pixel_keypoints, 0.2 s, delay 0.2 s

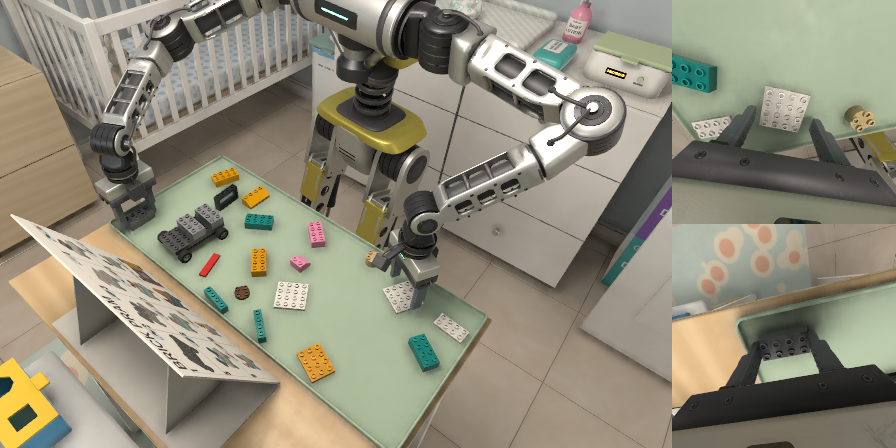R -460 -20 1067, -4 71 71, 62 -54 57, 63. L 142 128 934, -4 70 71, -38 -67 64, 76. Base. Camera 787, 4 -70 -71

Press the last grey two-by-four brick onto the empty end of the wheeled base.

R286416483288491485313464484 L578534500 B500500500
